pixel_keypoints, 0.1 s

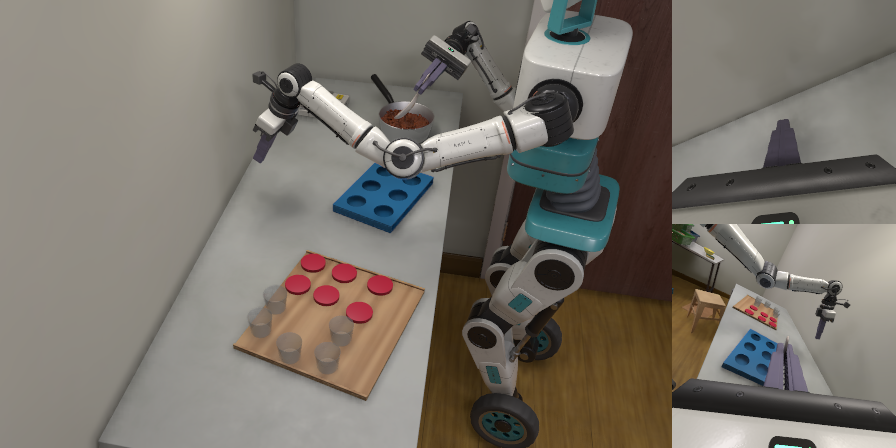R 227 -367 1831, -56 68 -47, -80 -60 9, 3. L -190 -169 1700, -38 58 72, 45 -56 69, 0. Base. Camera 1091, 1 -78 -63

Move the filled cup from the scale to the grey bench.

R605257500585297501580292500 L439347501425394501421399501 B500500459
